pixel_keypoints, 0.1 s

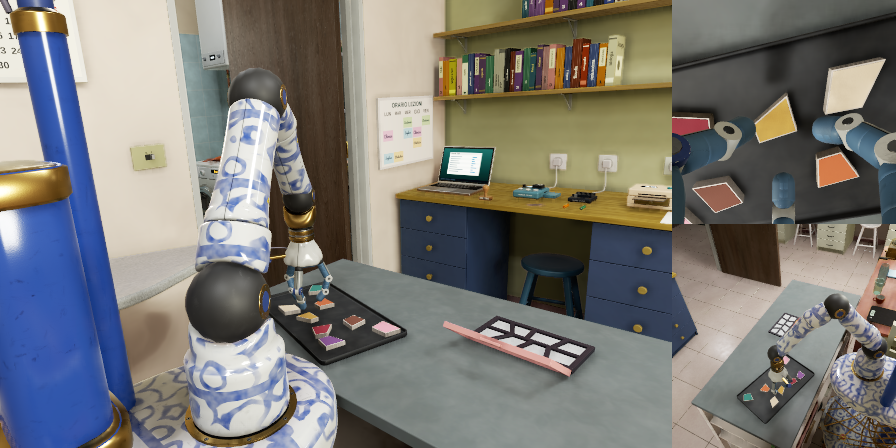R -72 179 1109, 5 96 26, 22 -27 94, 48, tips 0 -32 147, 28 16 146, -28 16 146. Base. Camera 506, -6 -97 -25

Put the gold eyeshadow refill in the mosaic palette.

R466541501466620497474601504t500500500i500500500m500500500 B500500500
